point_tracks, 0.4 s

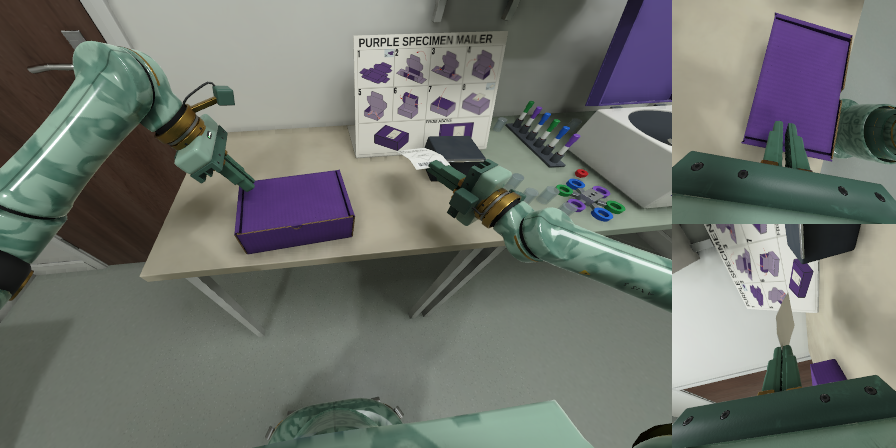R 206 -116 463, -52 -65 55, 1 65 76, 0. L -179 -83 448, 44 47 77, 21 77 -60, 6. Base. Head -7 52. Camera 421, 0 -61 -79
0: (486.9, 201.5, 0.396)
1: (436.3, 162.9, 0.455)
2: (433.0, 171.0, 0.470)
10: (189.7, 135.2, 0.356)
11: (245.6, 185.8, 0.440)
12: (245.9, 177.3, 0.456)
base: (0.000, 0.000, 0.000)
head: (-0.120, 0.908)

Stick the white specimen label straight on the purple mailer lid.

0: (443.3, 205.9, 0.375)
1: (391.3, 166.7, 0.428)
2: (389.4, 175.0, 0.443)
10: (200.5, 128.6, 0.359)
11: (247.8, 183.8, 0.445)
12: (248.2, 174.7, 0.462)
